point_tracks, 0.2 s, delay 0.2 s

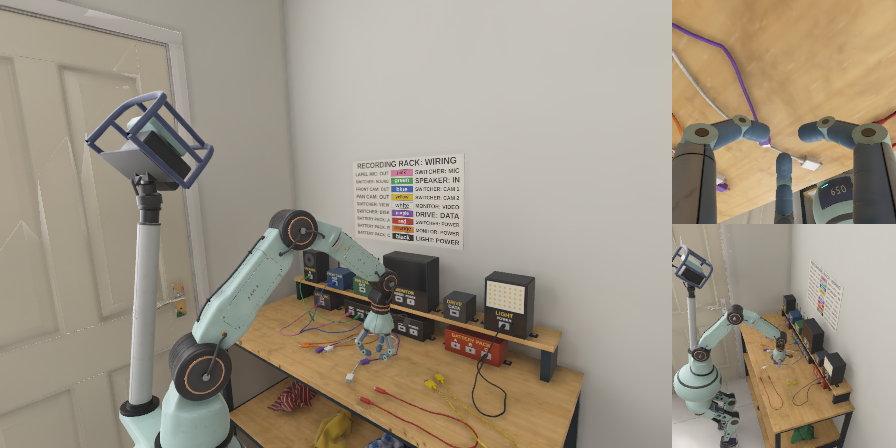R 129 420 1079, -6 99 15, -39 11 -91, 33, tips 0 -25 132, 21 13 132, -21 12 132. Base. Camera 628, -5 -99 -15
0: (378.4, 318.8, 1.062)
1: (377.6, 350.5, 1.104)
2: (372.9, 358.3, 1.055)
3: (0.000, -0.025, 0.132)
4: (0.021, 0.013, 0.132)
5: (-0.021, 0.012, 0.132)
base: (0.000, 0.000, 0.000)

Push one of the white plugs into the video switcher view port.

0: (365.9, 308.4, 1.031)
1: (363.5, 341.5, 1.072)
2: (361.2, 349.5, 1.021)
5: (-0.021, 0.013, 0.133)
